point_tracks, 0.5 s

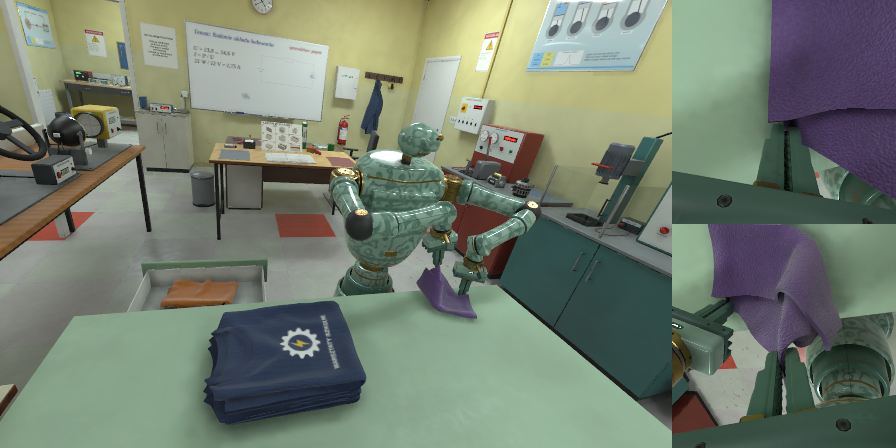R 371 137 1094, 10 83 55, -96 23 -17, 6. L 493 270 1169, -13 92 37, -96 -21 18, 3. Base. Camera 1459, 13 -90 -41
0: (439.4, 234.0, 1.028)
1: (439.7, 259.6, 1.096)
2: (433.3, 261.4, 1.091)
10: (470.4, 265.5, 1.124)
11: (458.1, 291.3, 1.171)
12: (464.2, 292.8, 1.167)
base: (0.000, 0.000, 0.000)

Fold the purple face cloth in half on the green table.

0: (438.0, 232.3, 1.021)
1: (437.8, 258.4, 1.089)
2: (431.1, 260.2, 1.084)
10: (471.8, 261.5, 1.115)
11: (458.7, 287.4, 1.163)
12: (465.4, 289.0, 1.160)
